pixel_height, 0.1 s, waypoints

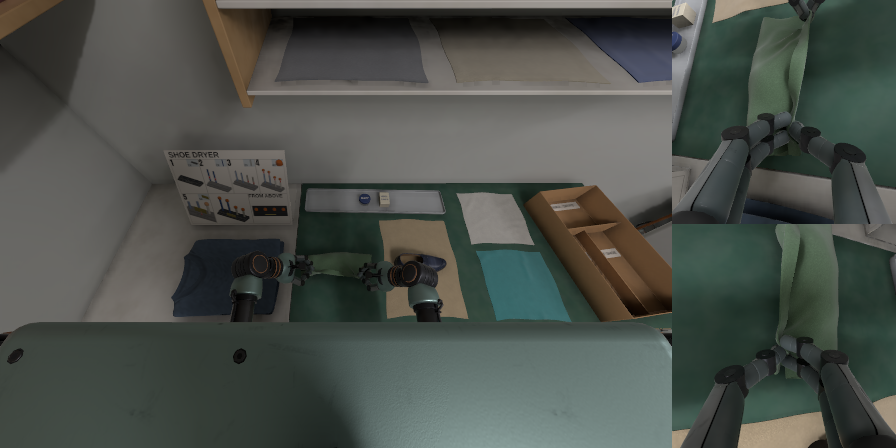R 96 762 228, -50 83 25, 0 -29 96, 0, tips 0 -6 146, 12 4 147, -12 4 147. L -93 739 247, 52 82 25, 1 29 -96, 0, tips 0 14 144, 12 0 145, -12 0 145. Base. Head 0 60. Camera 813, 0 87 50, 100 0 0

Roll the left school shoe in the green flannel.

R363276048502500500501t500526484i500478488m500480489 L308268070502500500500t500478489i500516491m500517491 B500500500 E496502
